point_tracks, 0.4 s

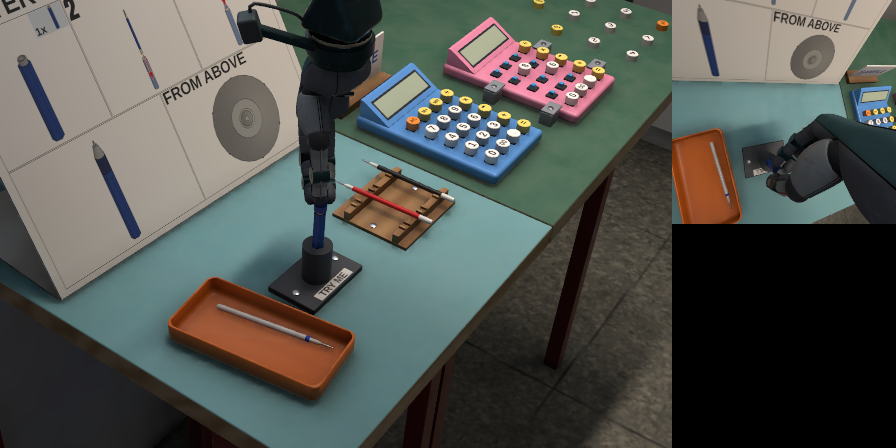R -17 -34 1017, 0 100 4, -9 -4 99, 11, tips 15 33 124, 22 58 126, 3 62 125. Camera 735, 5 -77 -63
0: (317.4, 66.9, 1.011)
1: (318.5, 188.9, 1.001)
2: (316.2, 188.5, 1.032)
3: (0.015, 0.033, 0.124)
4: (0.022, 0.058, 0.126)
5: (0.003, 0.062, 0.125)

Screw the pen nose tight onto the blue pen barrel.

0: (381.9, 83.4, 0.996)
1: (316.2, 188.2, 1.009)
2: (327.7, 191.8, 1.025)
3: (0.015, 0.047, 0.120)
4: (0.021, 0.048, 0.122)
5: (0.004, 0.056, 0.122)
